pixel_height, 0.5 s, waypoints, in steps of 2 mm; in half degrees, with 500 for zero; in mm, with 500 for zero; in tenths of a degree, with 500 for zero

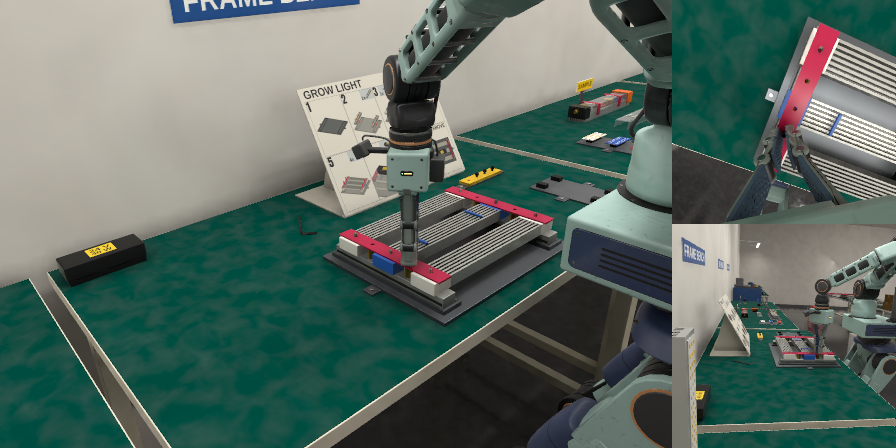R 100 424 776, 0 100 -1, 23 1 97, 8. Base. Camera 1302, -2 43 90, 100 5 0

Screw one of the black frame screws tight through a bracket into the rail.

R408251438500574499492 B499500500
